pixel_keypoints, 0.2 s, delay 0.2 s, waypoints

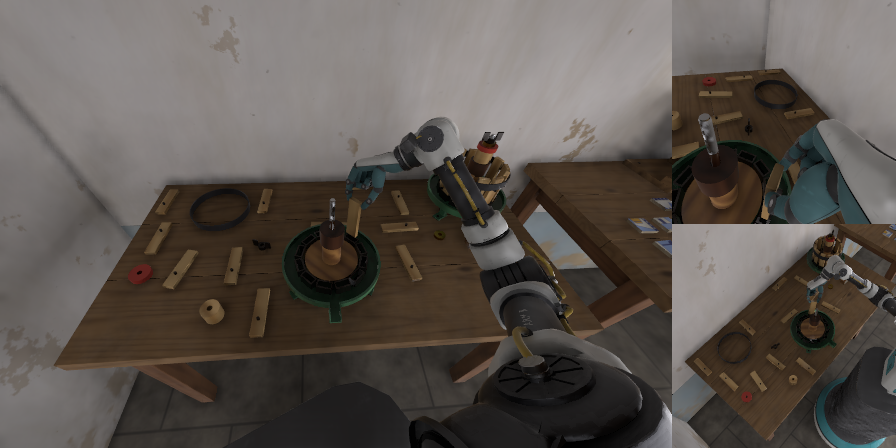R 52 -59 623, -34 84 41, -77 -50 39, 16, tips 16 24 125, 15 67 125, 7 44 66, -11 42 58, -22 41 53. Base. Head -26 43. Camera 631, 2 -69 -72

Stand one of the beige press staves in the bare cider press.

R540400519523471521517466511t501507499i501494499m500500500r500500500l500500500 B500500500 E500500
